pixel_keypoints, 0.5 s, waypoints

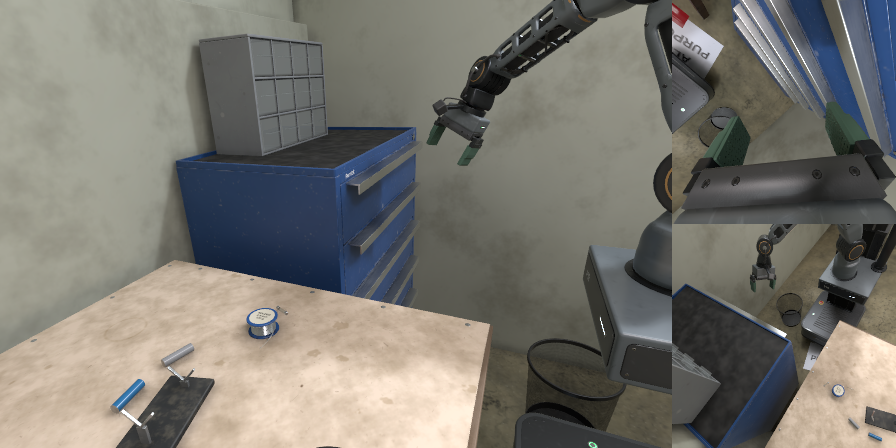R 283 -185 956, -35 79 50, -59 -60 54, 94. Camera 407, -5 -93 -36

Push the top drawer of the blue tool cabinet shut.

done
